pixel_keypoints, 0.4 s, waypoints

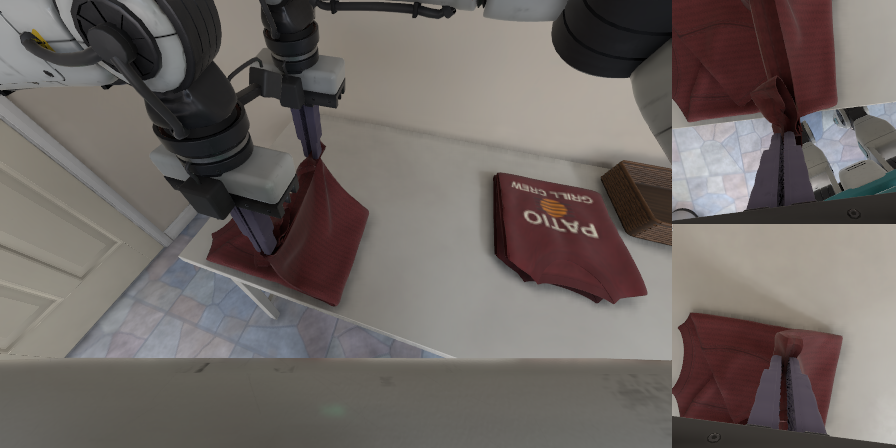R -48 -151 458, 4 46 89, 95 26 -18, 8. L -109 29 343, 0 57 82, 95 25 -18, 2. Base. Head 0 55. Camera 1313, 0 -57 -82

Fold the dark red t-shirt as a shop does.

R483301504485386502495389503 L418440511445526509435520508 B500500533
